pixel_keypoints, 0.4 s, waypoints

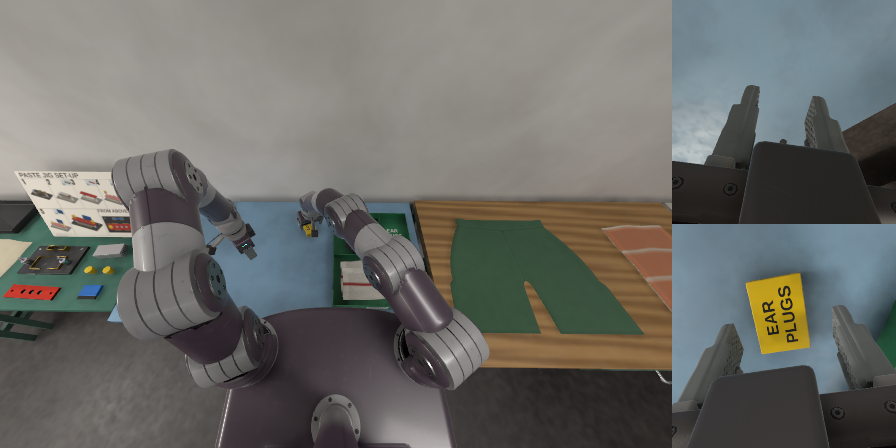R -112 -1 984, -11 33 94, 92 -33 22, 76. L -306 94 786, 0 56 83, 64 64 -44, 40. Base. Head 0 56. Camera 875, 0 -56 -83

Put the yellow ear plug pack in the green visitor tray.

R474488541463507536484498536 L400511499 B500500500 E500500
